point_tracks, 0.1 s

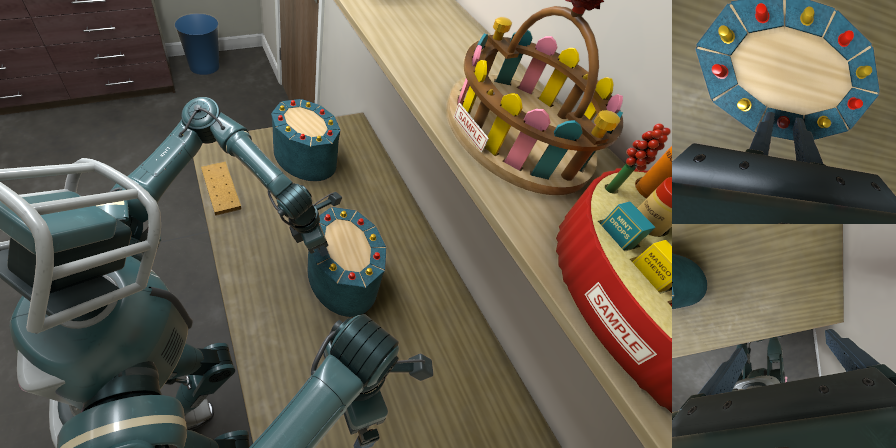R 17 268 641, -7 61 79, 33 76 -56, 110. L -38 56 1093, 25 50 83, 33 76 -56, 27. Base. Camera 1080, 7 -61 -79
0: (354.9, 374.9, 0.547)
1: (331.8, 360.7, 0.678)
2: (361.9, 447.0, 0.605)
10: (306.1, 221.1, 0.993)
11: (323.2, 252.3, 1.079)
12: (317.4, 237.6, 1.106)
base: (0.000, 0.000, 0.000)

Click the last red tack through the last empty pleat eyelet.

0: (354.6, 374.9, 0.546)
1: (331.6, 360.7, 0.677)
2: (361.7, 447.1, 0.605)
10: (304.6, 214.8, 0.973)
11: (321.9, 245.9, 1.061)
12: (317.0, 233.5, 1.083)
